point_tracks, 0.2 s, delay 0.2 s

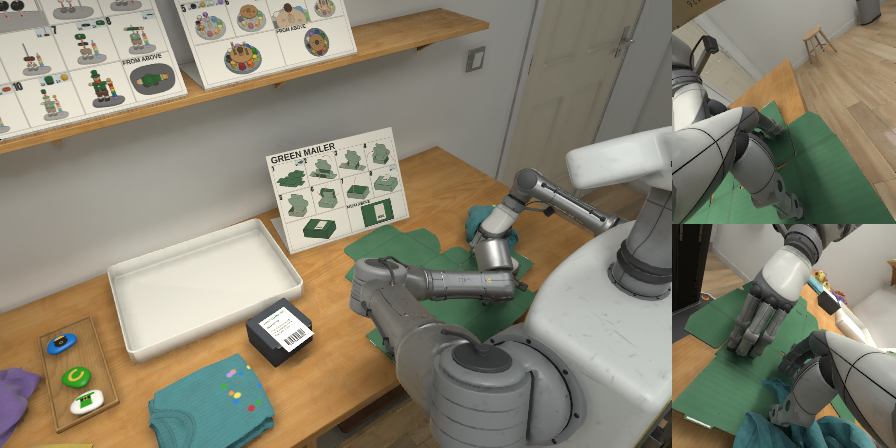R 448 87 1368, -2 75 67, -81 38 -44, 52, tips 13 15 134, 25 84 136, 6 84 135, -11 84 131. L 444 181 1277, -2 74 67, -68 49 -56, 104, tips 9 7 133, 25 -113 135, 8 -115 135, -11 -113 131. Base. Camera 1780, -2 -78 -62
0: (499.3, 222.2, 1.288)
1: (497.1, 248.0, 1.384)
2: (480.5, 258.1, 1.352)
3: (0.013, 0.015, 0.134)
4: (0.025, 0.084, 0.136)
5: (0.006, 0.084, 0.135)
6: (-0.011, 0.084, 0.131)
10: (510.5, 259.2, 1.196)
11: (487.0, 302.7, 1.243)
12: (509.0, 277.0, 1.312)
13: (0.009, 0.007, 0.133)
14: (0.025, -0.113, 0.135)
15: (0.008, -0.115, 0.135)
16: (-0.011, -0.113, 0.131)
base: (0.000, 0.000, 0.000)

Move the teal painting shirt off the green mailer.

0: (506.5, 199.9, 1.261)
1: (504.5, 229.5, 1.352)
2: (488.5, 238.7, 1.320)
3: (0.013, 0.017, 0.134)
5: (0.006, 0.084, 0.136)
6: (-0.011, 0.083, 0.132)
10: (509.4, 264.4, 1.207)
11: (487.0, 306.4, 1.254)
12: (506.7, 284.8, 1.316)
13: (0.010, 0.006, 0.133)
14: (0.025, -0.112, 0.135)
15: (0.010, -0.101, 0.138)
